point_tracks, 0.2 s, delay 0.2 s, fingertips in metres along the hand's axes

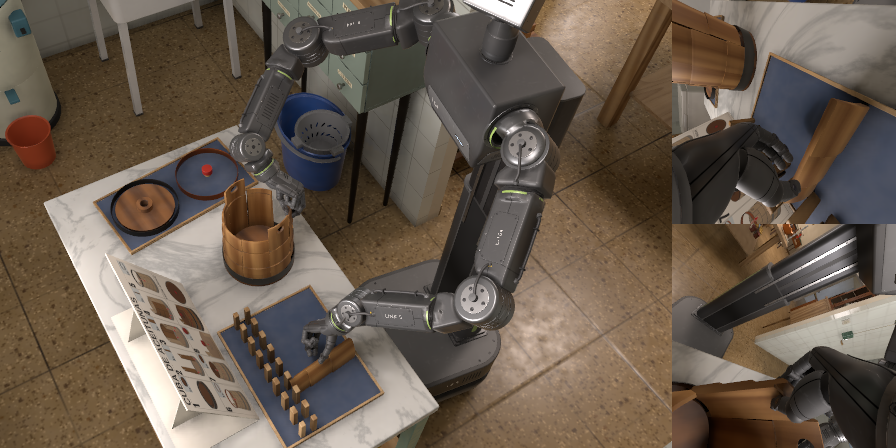R -111 -30 1777, -1 87 50, 100 2 -1, 1, tips 12 31 104, 20 44 106, 6 45 105, -8 36 47, -18 35 43. L -44 305 1678, -25 93 28, 59 37 -72, 21, tips 12 -23 104, 20 -56 105, 5 -56 105, -8 -34 56, -18 -33 50. Base. Camera 1637, 6 -58 -82
0: (288.9, 166.7, 1.717)
1: (285.8, 210.8, 1.777)
2: (294.2, 210.9, 1.777)
3 thumb: (0.012, 0.031, 0.104)
4 index: (0.020, 0.044, 0.106)
5 middle: (0.006, 0.045, 0.105)
6 ring: (-0.008, 0.036, 0.047)
7 little: (-0.018, 0.035, 0.043)
10: (328.8, 308.1, 1.645)
11: (321.1, 358.7, 1.664)
12: (311.2, 349.8, 1.693)
13 thumb: (0.012, -0.023, 0.104)
14 index: (0.020, -0.056, 0.105)
15 middle: (0.005, -0.056, 0.105)
16 ring: (-0.008, -0.034, 0.056)
17 little: (-0.018, -0.033, 0.050)
base: (0.000, 0.000, 0.000)

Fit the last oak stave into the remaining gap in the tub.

0: (288.3, 169.6, 1.724)
1: (285.5, 213.4, 1.784)
2: (293.6, 213.5, 1.783)
3 thumb: (0.019, 0.066, 0.083)
4 index: (0.014, 0.024, 0.095)
5 middle: (0.004, 0.029, 0.094)
6 ring: (-0.009, 0.036, 0.047)
10: (329.0, 310.7, 1.653)
11: (321.6, 361.0, 1.672)
12: (311.6, 352.3, 1.701)
13 thumb: (0.013, -0.023, 0.104)
